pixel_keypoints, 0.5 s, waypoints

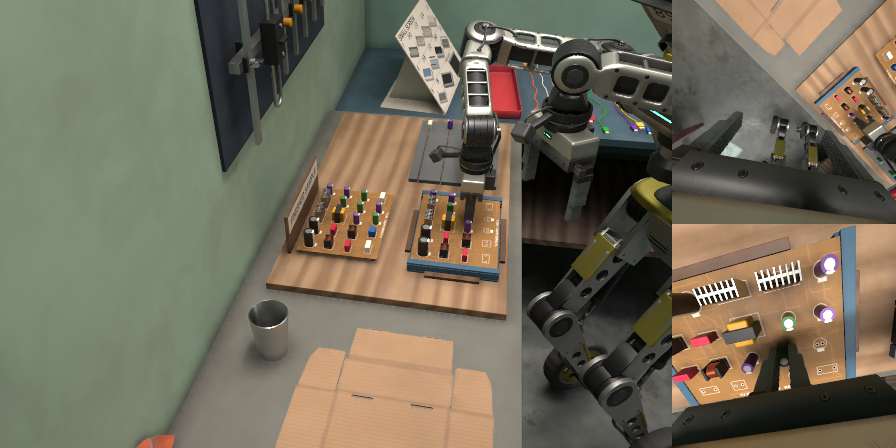R 296 -22 1424, 3 80 60, 22 -59 77, 13. L 336 -50 1008, 3 80 60, -32 -56 76, 110. Base. Camera 905, -3 -80 -60

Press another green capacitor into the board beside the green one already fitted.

R635415501630493497632474505 L724350500 B500500500
